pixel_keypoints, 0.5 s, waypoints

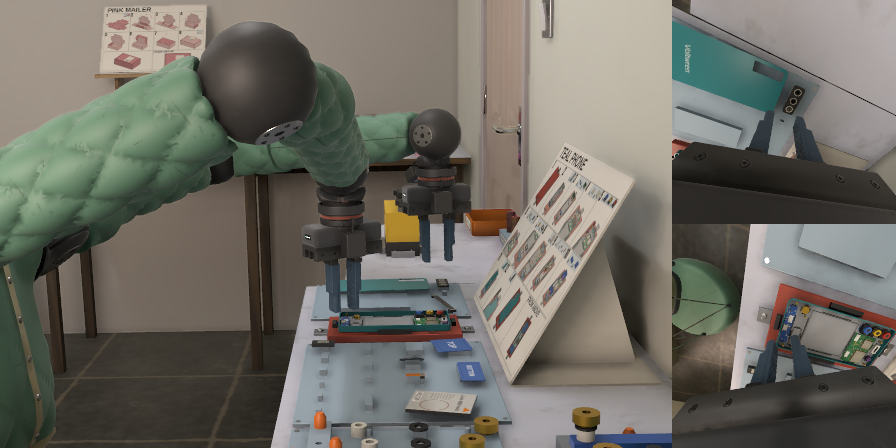R 12 117 1489, 3 98 19, 88 -11 45, 20. L 176 53 1723, 3 99 14, 99 -5 16, 28. Camera 1269, -3 -98 -19

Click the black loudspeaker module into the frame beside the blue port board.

R498507468493633463506622475 L598441500
